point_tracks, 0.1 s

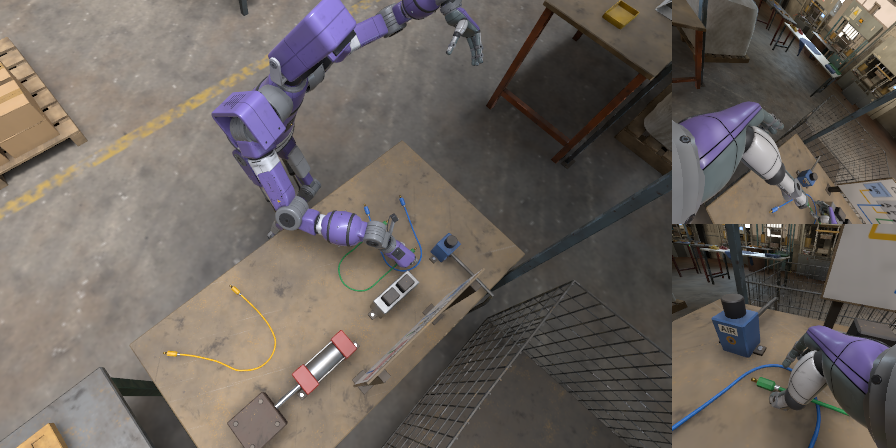R 263 109 1451, 29 7 96, 67 69 -26, 29, tips 15 16 124, 15 77 126, 7 44 74, -10 40 66. L 397 -519 1225, -11 99 6, -92 -8 -39, 96, tips 15 12 123, 21 -106 124, 4 -106 125, -13 -107 122. Base. Camera 1404, 6 -40 -92
0: (402.9, 252.7, 1.336)
1: (402.2, 248.0, 1.457)
2: (411.8, 257.5, 1.445)
3: (0.015, 0.016, 0.124)
4: (0.015, 0.077, 0.126)
5: (0.007, 0.044, 0.074)
6: (-0.010, 0.040, 0.066)
10: (468.6, 14.9, 1.218)
11: (448.5, 50.0, 1.202)
12: (478.3, 59.1, 1.247)
13: (0.015, 0.012, 0.123)
14: (0.021, -0.106, 0.124)
15: (0.004, -0.106, 0.125)
16: (-0.013, -0.107, 0.122)
base: (0.000, 0.000, 0.000)

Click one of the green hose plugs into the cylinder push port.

0: (403.7, 252.1, 1.351)
1: (403.8, 248.3, 1.471)
2: (411.8, 256.3, 1.461)
3: (0.015, 0.021, 0.124)
4: (0.015, 0.070, 0.126)
10: (468.6, 14.9, 1.218)
11: (448.5, 50.1, 1.202)
12: (478.2, 59.2, 1.248)
